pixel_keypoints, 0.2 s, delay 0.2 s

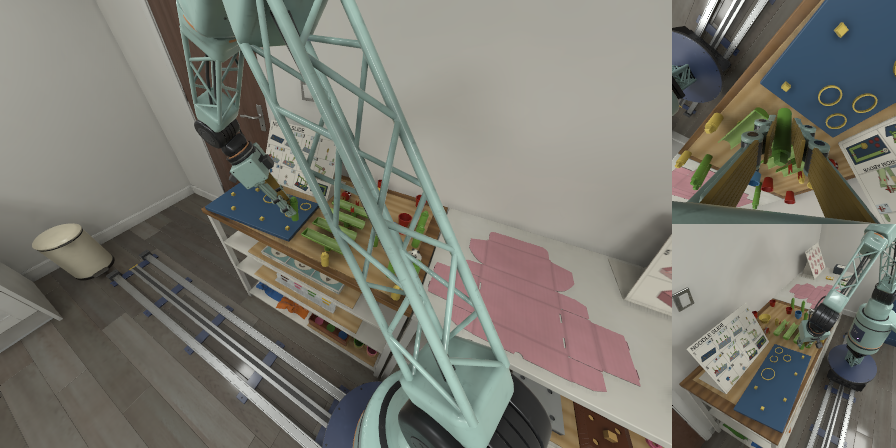R -175 -62 841, 45 61 65, -13 -68 72, 26. Base. Head -20 43. Camera 666, 0 -73 -68

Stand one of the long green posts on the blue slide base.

R427446510450483514450474504 B500500500
